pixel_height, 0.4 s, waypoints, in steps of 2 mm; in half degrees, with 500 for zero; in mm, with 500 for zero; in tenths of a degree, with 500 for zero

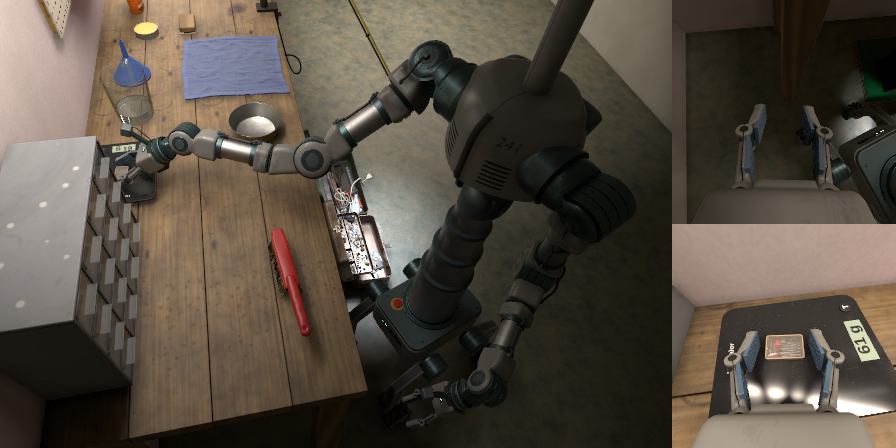R -510 922 828, -86 50 -9, -10 0 99, 64. L 257 1199 316, -65 76 -5, -7 1 100, 46. Base. Camera 1837, 5 80 60, 100 -6 0

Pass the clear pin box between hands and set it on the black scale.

R119169461500500500501 L411410319500500500500 B500500500
